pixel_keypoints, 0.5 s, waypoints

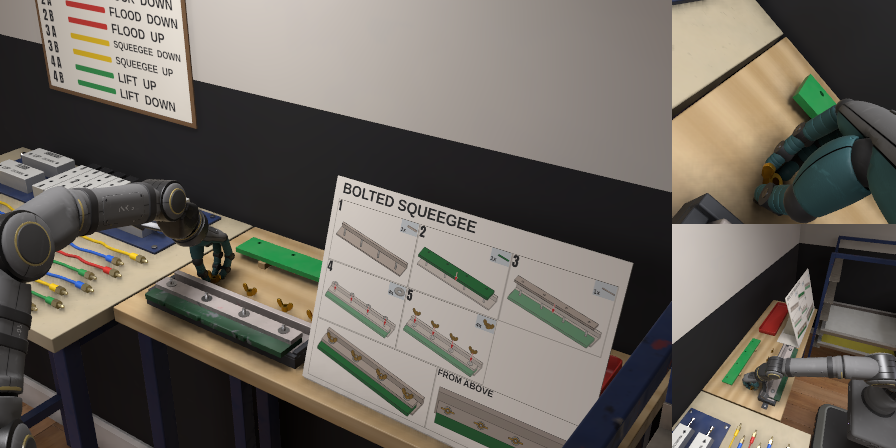R -216 88 1543, 2 89 45, 60 -37 71, 13, tips 13 26 104, 18 50 105, 3 53 105. Base. Camera 784, -2 -89 -45

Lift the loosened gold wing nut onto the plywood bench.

R370482500368582497385566502t500496500i500508500m500506500 B500500500
